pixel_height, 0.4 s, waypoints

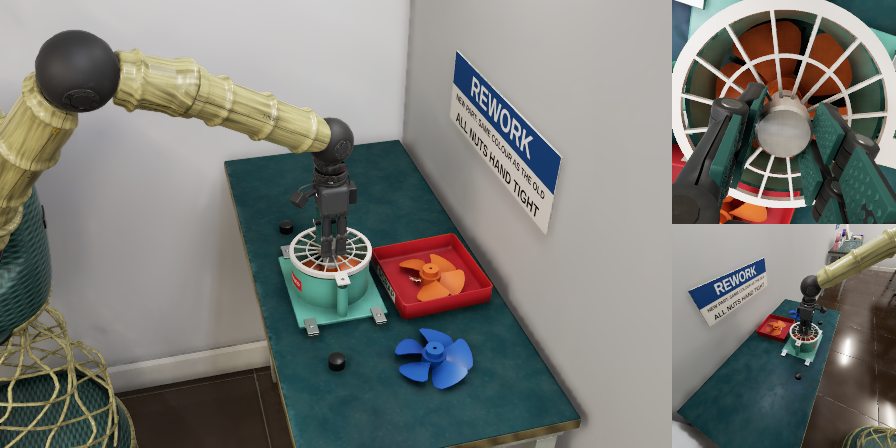R -11 907 1218, 0 100 0, -24 0 97, 37. Camera 1025, 0 58 82, 100 0 0

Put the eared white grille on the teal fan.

R330243110500500500496
